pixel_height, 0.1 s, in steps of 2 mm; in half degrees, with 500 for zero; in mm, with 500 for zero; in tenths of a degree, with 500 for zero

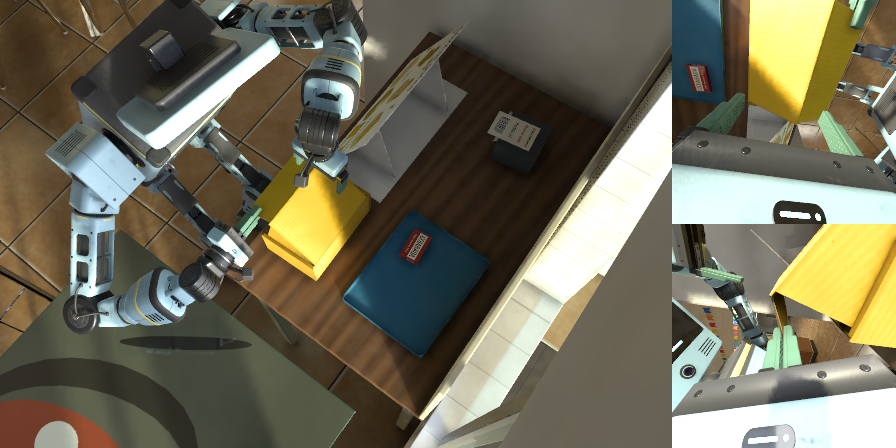R -262 1266 564, 58 0 81, 29 93 -21, 2. L -104 1169 610, -8 100 5, -78 -9 62, 104. Base. Camera 2269, -5 92 39, 100 6 0

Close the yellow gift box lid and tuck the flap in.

R262212515510501514498 L319173550 B500500500
